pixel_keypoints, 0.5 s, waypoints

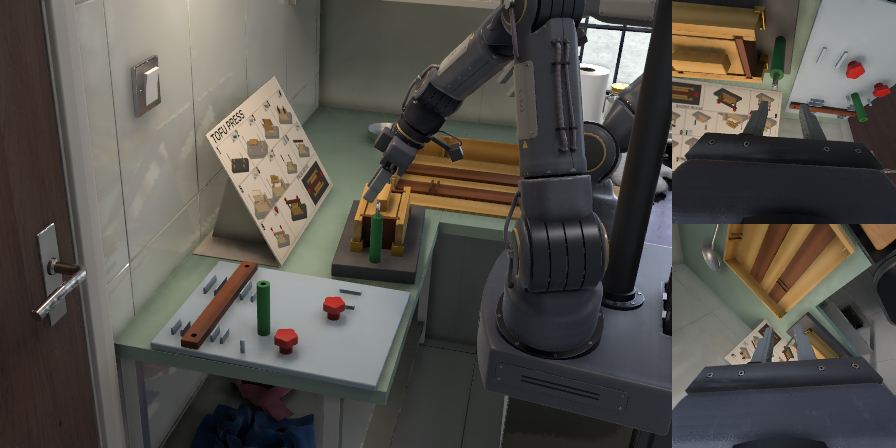R 363 -291 1688, -44 60 67, 42 79 -44, 29. L 68 -64 1490, -50 73 47, -18 44 -88, 45. Base. Camera 1598, 3 -89 -45

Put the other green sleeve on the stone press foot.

R705227500 L532396449498489442497465445 B500500500
